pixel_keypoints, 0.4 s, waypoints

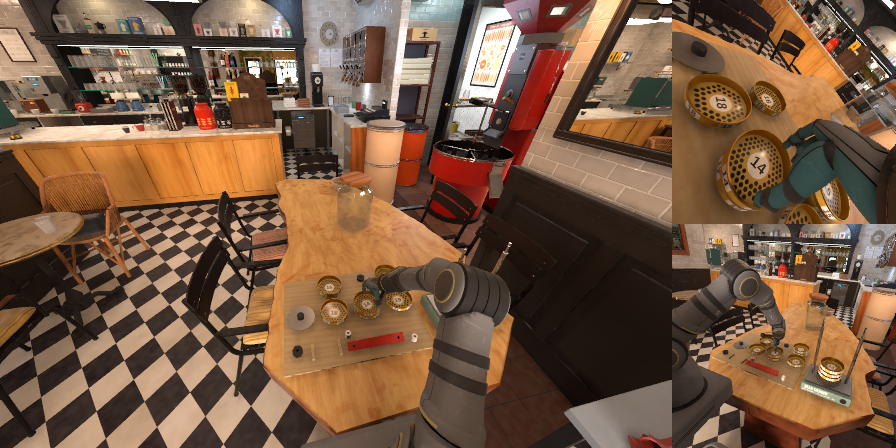R 129 272 857, 0 83 56, -52 -48 71, 44, tips 13 1 105, 13 78 106, 5 37 62. Base. Camera 789, 0 -83 -56

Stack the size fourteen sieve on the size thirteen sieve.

R532573510536618505524597514t500500500i500500500m500500500 B500500500
